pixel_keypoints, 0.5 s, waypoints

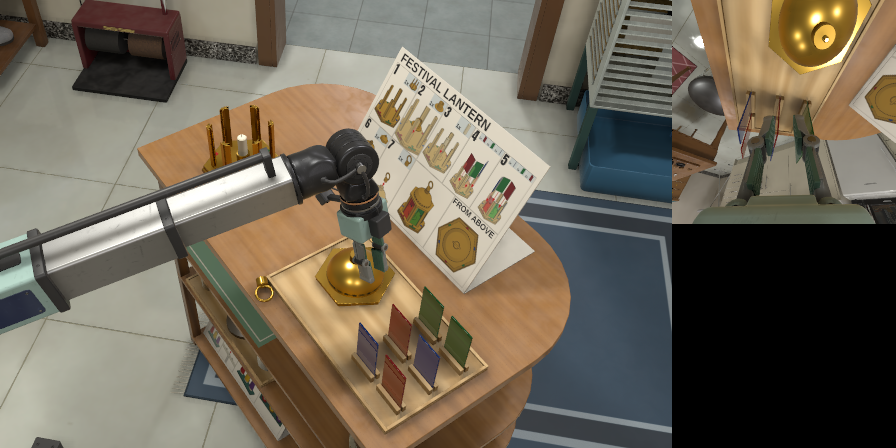R 65 76 1342, 18 80 57, 68 -52 52, 24. Camera 2028, 2 -66 -75

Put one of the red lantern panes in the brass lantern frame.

R551524478551619476571603472
